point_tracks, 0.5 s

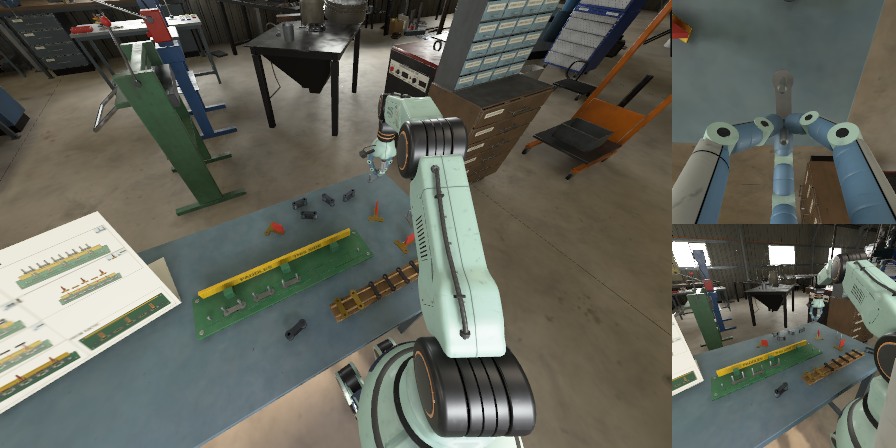R 169 -203 882, 0 61 79, 0 -79 61, 2, tips 0 -9 146, 9 4 145, -8 4 146. Base. Head -28 52. Camera 643, 0 -62 -79
0: (383.2, 144.4, 0.786)
1: (378.1, 173.3, 0.875)
2: (377.5, 169.6, 0.888)
3: (0.000, -0.009, 0.146)
4: (0.009, 0.004, 0.145)
5: (-0.008, 0.004, 0.146)
base: (0.000, 0.000, 0.000)
head: (-0.489, 0.907)

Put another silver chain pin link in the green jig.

0: (380.2, 148.6, 0.768)
1: (375.1, 177.5, 0.857)
2: (374.6, 174.1, 0.869)
3: (0.000, -0.001, 0.142)
4: (-0.002, -0.001, 0.139)
5: (0.002, -0.001, 0.140)
